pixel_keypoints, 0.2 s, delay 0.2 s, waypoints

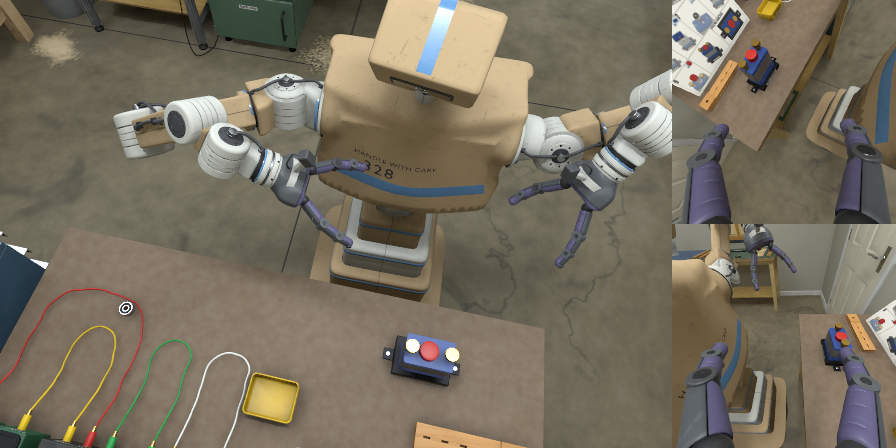R 29 -37 794, 87 33 37, -18 91 -37, 126, tips 0 -74 146, 0 74 147. L 371 8 830, -50 65 58, -32 -76 57, 126, tips 0 75 146, 0 -74 147. Base. Camera 1853, 1 -45 -89

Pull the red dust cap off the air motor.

R454430500522414500508524500 L753437500678462500723552500 B527523481
